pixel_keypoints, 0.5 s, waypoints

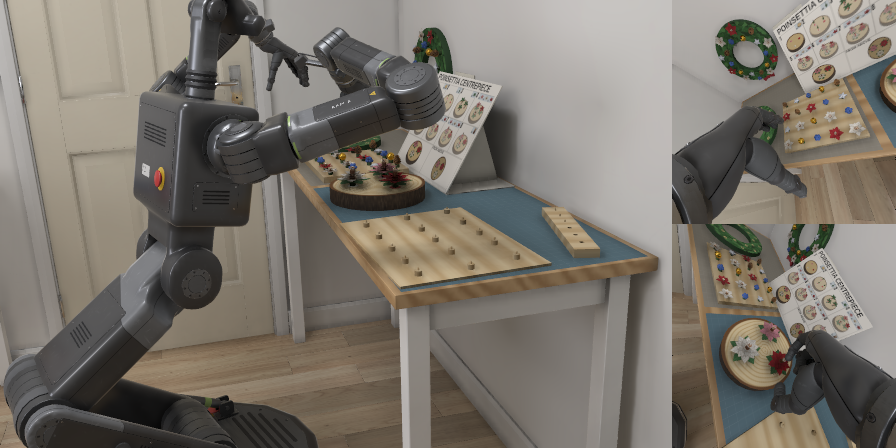R 49 -222 1686, 6 95 31, 51 -29 81, 23, tips 15 20 109, 17 73 110, 6 43 69, -10 41 62, -22 40 55. L -137 -398 2045, 5 95 30, -85 20 -48, 96, tips 15 12 123, 21 -106 124, 4 -106 125, -13 -107 122, -28 -104 102. Base. Camera 501, -5 -95 -30

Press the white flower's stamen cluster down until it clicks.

R519274481515356478527350484t500493499i499507499m500500506r500500504l500500505 L448227500433294501469288501 B500500500
